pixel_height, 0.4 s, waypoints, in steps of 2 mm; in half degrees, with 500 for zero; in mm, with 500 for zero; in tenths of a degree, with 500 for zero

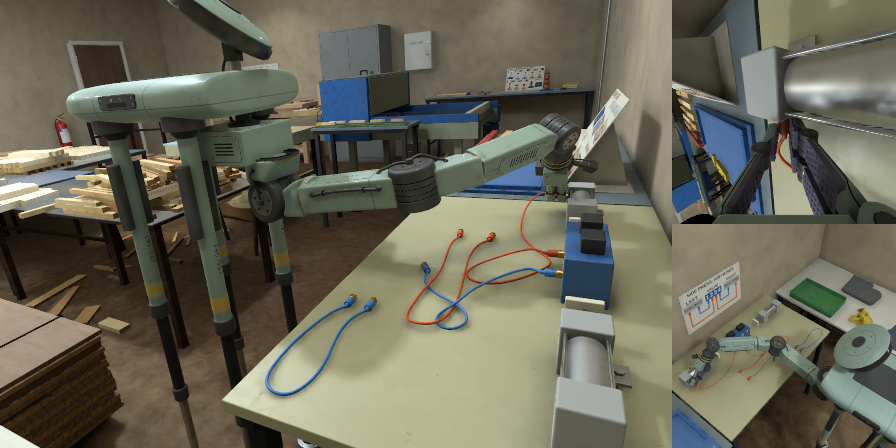R 557 352 1101, 33 75 58, -38 67 -64, 13. Base. Camera 1255, -3 33 94, 100 9 0

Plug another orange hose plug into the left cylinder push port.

R556192451499500499514 B500500500
